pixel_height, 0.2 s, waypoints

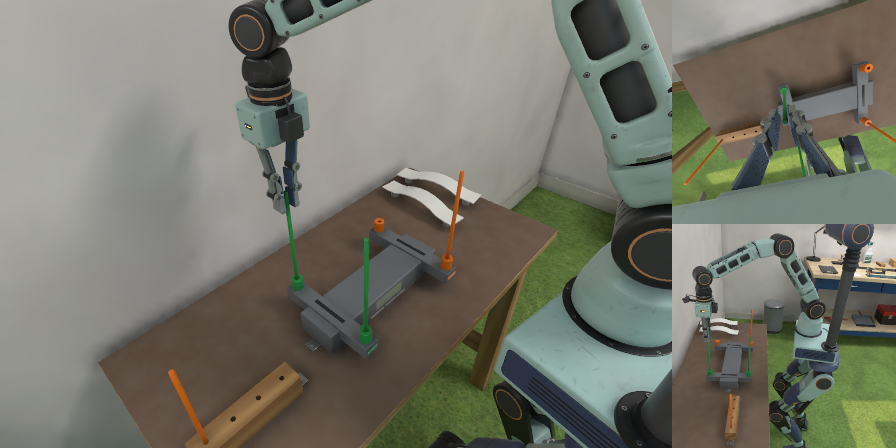R -104 417 610, 1 100 0, 71 0 70, 17. Base. Camera 704, -2 62 79, 100 4 0

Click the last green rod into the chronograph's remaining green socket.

R285197288500500500510 B500500500
